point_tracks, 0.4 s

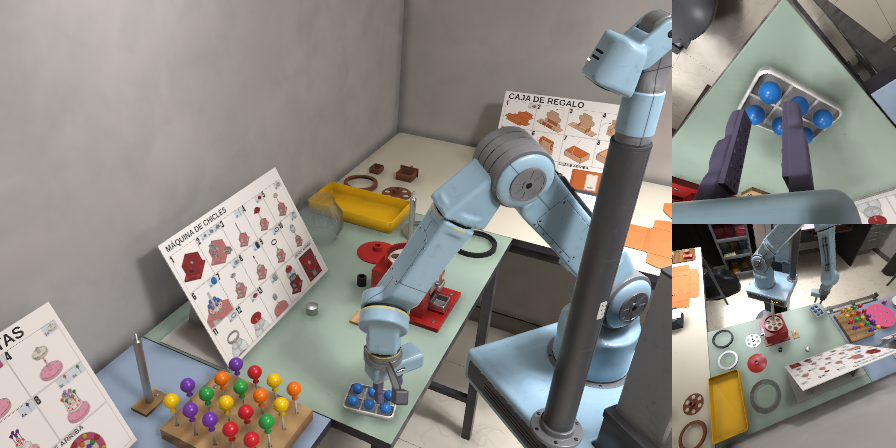R 84 320 1152, 0 87 50, -89 23 -40, 27. Base. Camera 918, 0 -86 -50
0: (382.4, 344.6, 1.093)
1: (390.9, 389.8, 1.162)
2: (369.2, 398.4, 1.143)
base: (0.000, 0.000, 0.000)

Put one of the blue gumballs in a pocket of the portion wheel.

0: (382.5, 346.1, 1.098)
1: (391.0, 391.0, 1.167)
2: (369.5, 399.7, 1.148)
